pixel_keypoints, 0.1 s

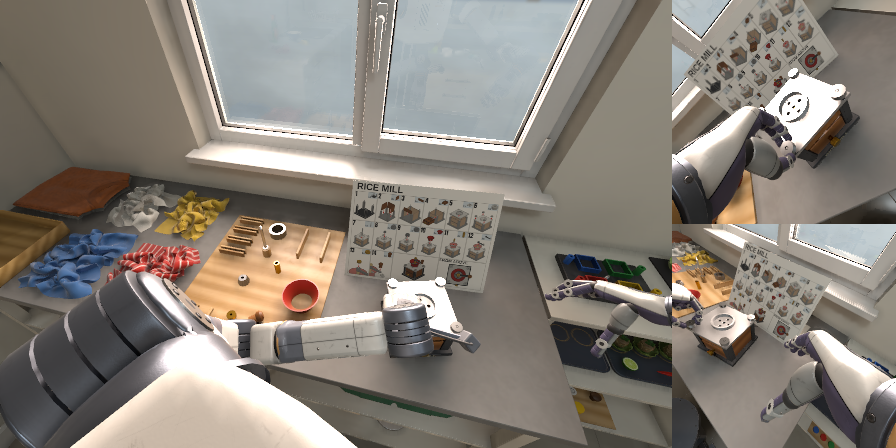R 469 192 568, -43 70 57, -17 -68 71, 96, tips 15 -12 123, 21 106 124, 4 106 125, -13 107 122, -28 104 102. L 153 237 655, 0 72 69, -27 67 -69, 17, tips 16 -32 123, 23 -64 125, 6 -63 124, -10 -40 64, -21 -39 57. Base. Camera 754, 0 -72 -69

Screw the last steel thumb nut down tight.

R797591501t500500500i500500500r500500500l500500500 L576612499563658510569649488t503469487i498516494m500515493r500500497l501500497 B500500500
